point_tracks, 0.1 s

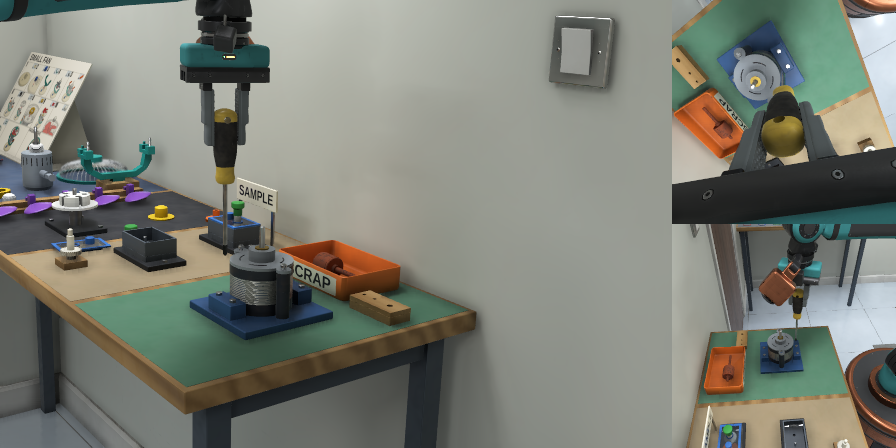R -150 -119 1159, -3 97 25, -94 6 -35, 31. Camera 442, 4 -97 -25
0: (223.9, 44.2, 1.128)
1: (242.3, 134.5, 1.167)
2: (205.1, 135.3, 1.150)

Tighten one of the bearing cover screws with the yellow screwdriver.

0: (232.1, 34.6, 1.150)
1: (240.8, 122.4, 1.197)
2: (221.0, 125.2, 1.163)
